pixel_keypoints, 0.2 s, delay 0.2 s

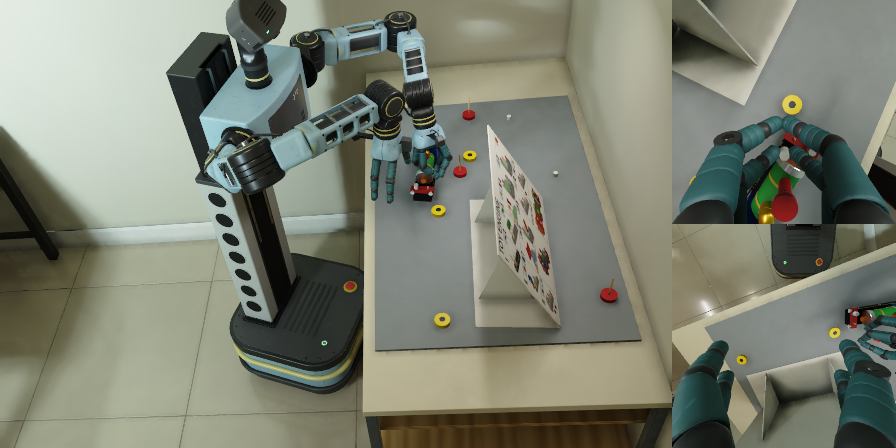R 128 -109 1653, 12 68 72, 36 -71 60, 112, tips 19 -66 131, 19 66 131, -19 66 131, -19 -66 131. L 263 -140 1904, 25 86 45, -93 34 -15, 0, tips 19 4 131, 19 -8 131, -19 -12 131, -19 13 131. Base. Camera 2213, -13 -68 -72

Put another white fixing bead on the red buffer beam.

R550369500545457500563400500 L585377508589439508595436508t500498499i500503498m500506498r500494498 B500500500
